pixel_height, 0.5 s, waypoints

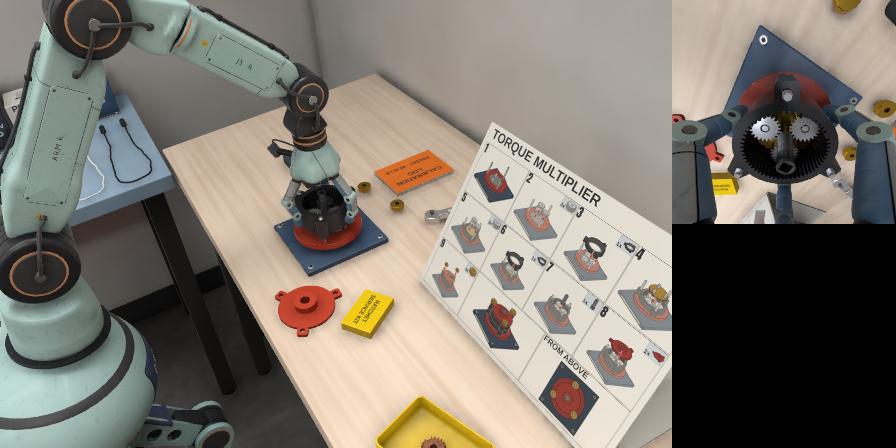R -122 725 963, 1 100 0, 88 -1 47, 91, tips 0 -52 146, 46 28 147, -47 28 146. Base. Camera 791, -8 62 78, 99 14 0

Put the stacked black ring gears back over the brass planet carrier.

R323215051500500500487t500499500i501501500m499500500 B500500500
